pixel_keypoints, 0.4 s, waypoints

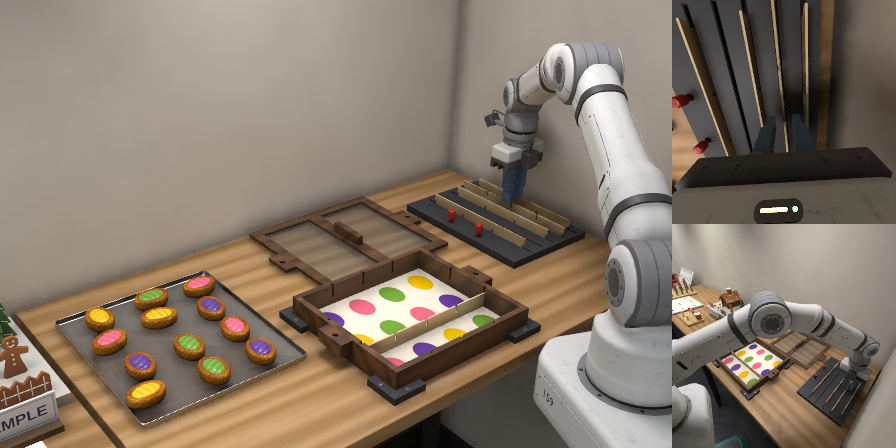R 379 -63 1905, -1 89 46, 79 -27 54, 22. Base. Camera 869, 1 -89 -46

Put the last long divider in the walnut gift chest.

R679393506 B500500500
